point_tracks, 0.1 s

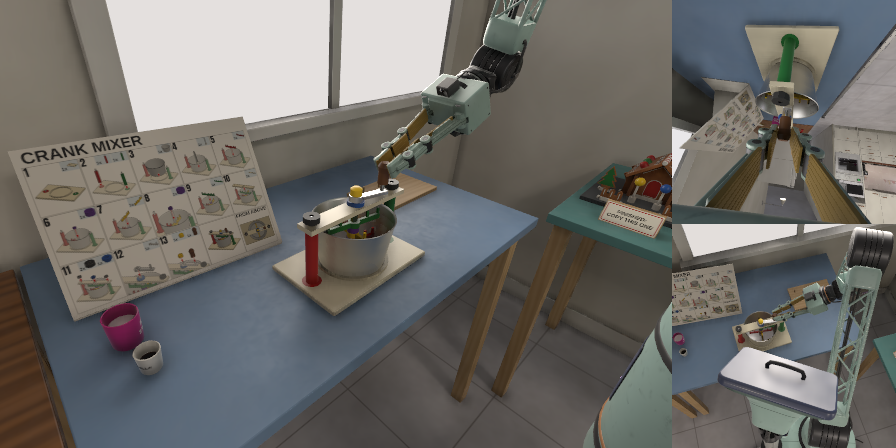R 112 -126 754, -72 66 -22, 60 43 -68, 25. Base. Camera 488, 3 -86 -51
0: (429.4, 125.6, 0.780)
1: (382.5, 157.6, 0.769)
2: (398.1, 164.7, 0.739)
base: (0.000, 0.000, 0.000)

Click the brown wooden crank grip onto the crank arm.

0: (428.9, 128.3, 0.783)
1: (383.7, 161.0, 0.769)
2: (396.2, 166.8, 0.745)
